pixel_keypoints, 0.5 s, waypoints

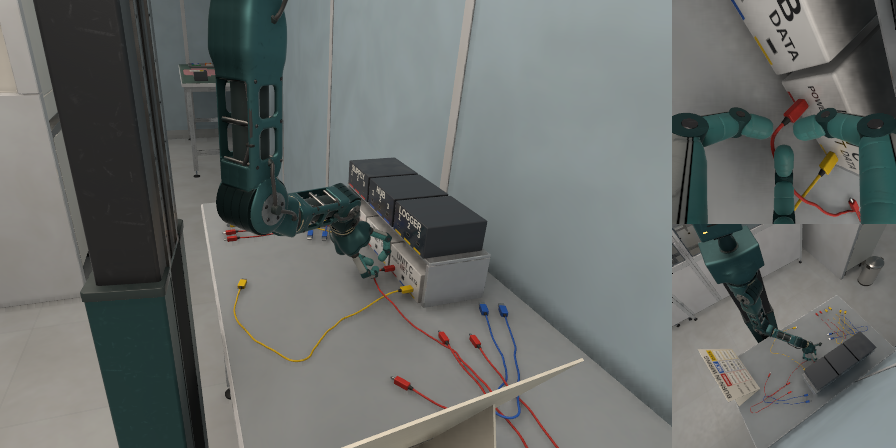R 102 100 1115, 59 63 51, 63 3 -77, 22, tips 0 -20 137, 16 9 136, -17 10 137. Base. Camera 596, 3 -90 -42

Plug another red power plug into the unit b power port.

R492452437522502436530505437t500499500i500500500m499500500 B500500500
